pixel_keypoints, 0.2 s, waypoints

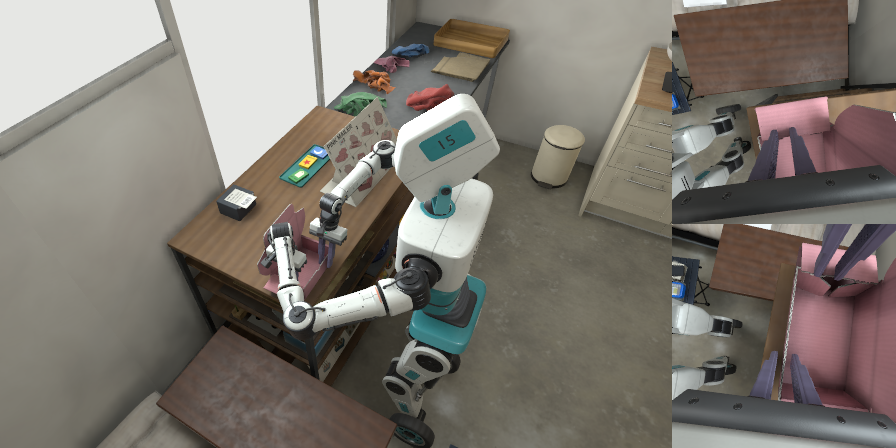R -39 142 1698, -8 82 57, -88 -33 35, 25. L -155 201 1597, 5 67 74, -87 -33 36, 21. Base. Camera 2232, -4 -68 -73

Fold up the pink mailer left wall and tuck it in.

R490517501493558501483552501 L452560512452588509459593512 B500500500
